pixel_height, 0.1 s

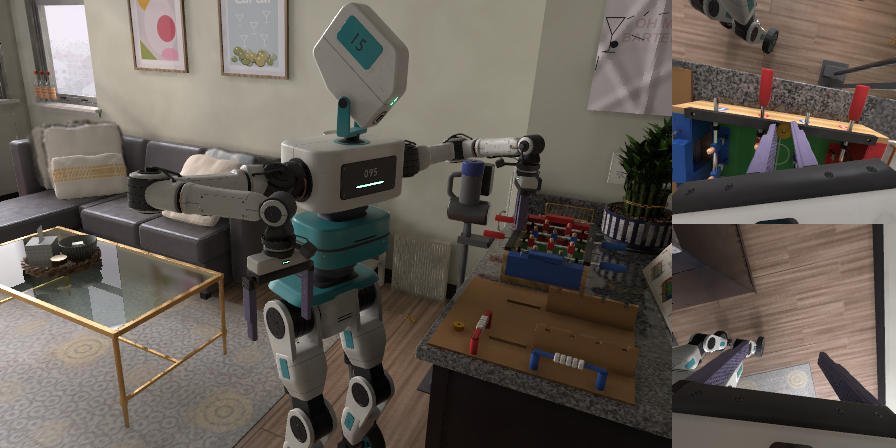R -108 577 972, 0 100 0, -76 0 -65, 128. L 602 544 1553, 0 100 0, 18 0 98, 25. Base. Camera 655, 1 34 94, 100 -2 0

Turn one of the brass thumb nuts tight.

L518224110500552500475 B500500500
